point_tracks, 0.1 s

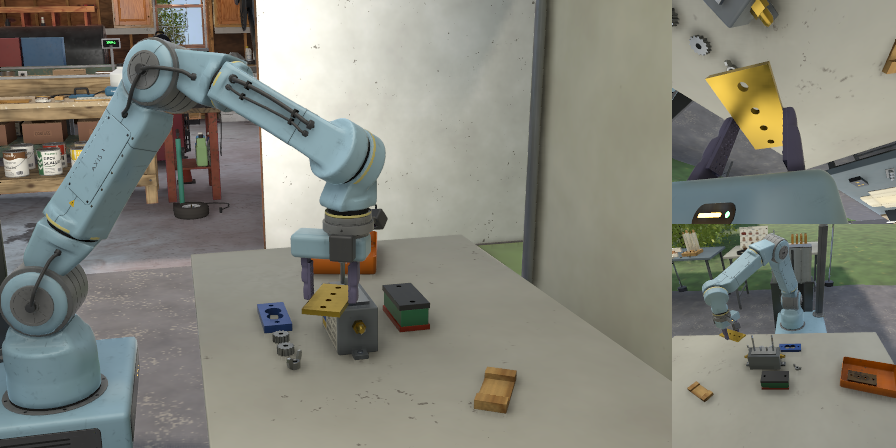R 18 96 1047, 2 96 26, 97 5 -25, 52. Camera 1292, -2 -97 -25
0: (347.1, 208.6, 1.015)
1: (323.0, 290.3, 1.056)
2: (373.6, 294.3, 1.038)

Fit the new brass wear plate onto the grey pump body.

0: (350.4, 175.3, 1.039)
1: (329.5, 257.2, 1.076)
2: (373.1, 258.9, 1.066)
